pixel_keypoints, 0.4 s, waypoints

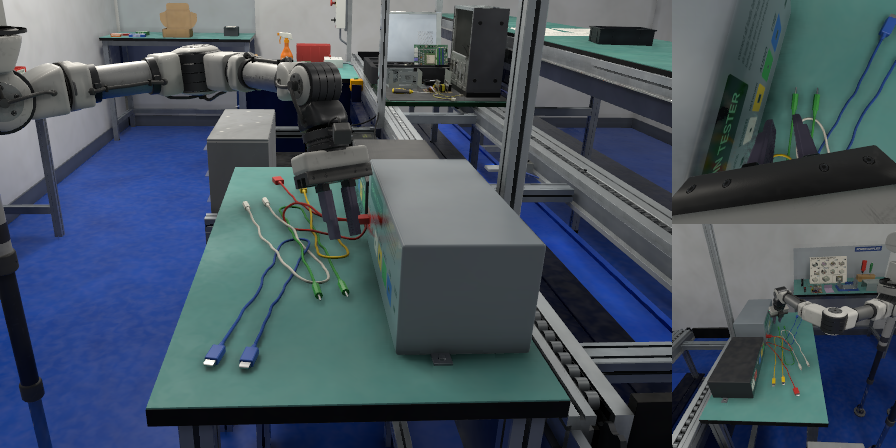R 12 8 911, 20 98 1, -86 18 -48, 25. Base. Camera 428, 2 -93 -37

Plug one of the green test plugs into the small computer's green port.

R496426489519543479489547489 B500500500
